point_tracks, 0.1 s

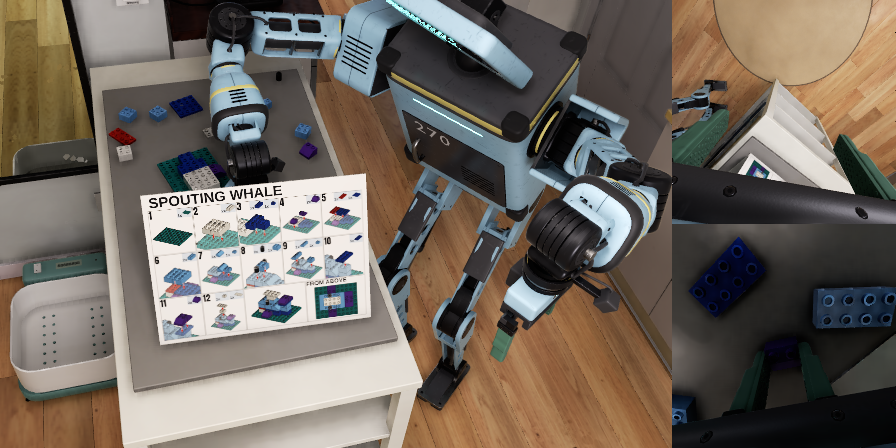R -182 9 1677, -6 66 75, 92 33 -22, 30. L 274 152 1120, -6 67 74, -70 50 -51, 110. Base. Camera 1296, 6 -67 -74
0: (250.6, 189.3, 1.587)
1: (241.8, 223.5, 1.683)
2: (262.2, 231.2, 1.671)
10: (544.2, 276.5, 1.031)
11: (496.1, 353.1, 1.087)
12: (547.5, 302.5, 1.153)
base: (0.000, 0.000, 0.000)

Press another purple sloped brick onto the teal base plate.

0: (248.8, 179.5, 1.568)
1: (246.1, 216.9, 1.660)
2: (254.4, 220.0, 1.656)
10: (544.1, 276.7, 1.031)
11: (496.0, 353.3, 1.087)
12: (547.5, 302.6, 1.153)
